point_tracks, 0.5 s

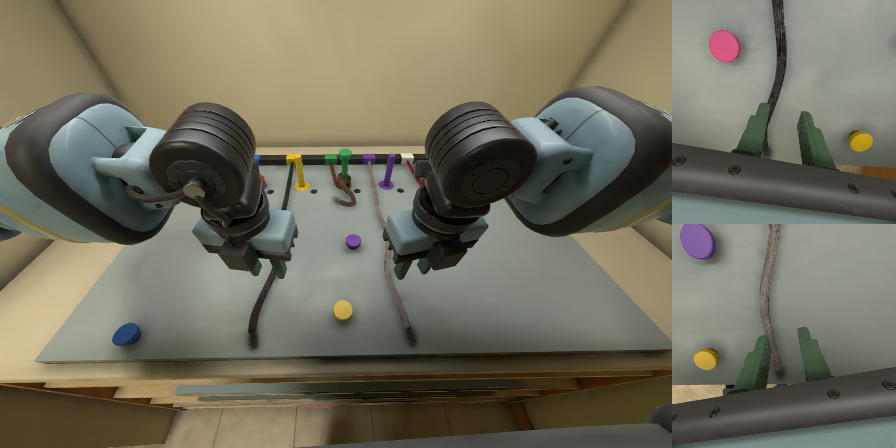R 123 71 362, 0 64 77, 97 -18 15, 31. L -109 72 361, 1 63 77, 99 9 -9, 32. Base. Head -3 47. Camera 1194, 0 -68 -73
0: (437.2, 218.5, 0.270)
1: (396.4, 270.4, 0.358)
2: (425.5, 264.0, 0.366)
10: (242.6, 219.6, 0.268)
11: (283.0, 269.3, 0.359)
12: (251.8, 265.9, 0.364)
base: (0.000, 0.000, 0.000)
head: (-0.052, 0.822)

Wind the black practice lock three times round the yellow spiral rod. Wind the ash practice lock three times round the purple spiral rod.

0: (428.2, 247.4, 0.253)
1: (388.6, 299.0, 0.336)
2: (419.2, 290.9, 0.345)
10: (221.9, 247.4, 0.253)
11: (267.6, 297.4, 0.338)
12: (234.4, 293.9, 0.342)
head: (-0.054, 0.819)
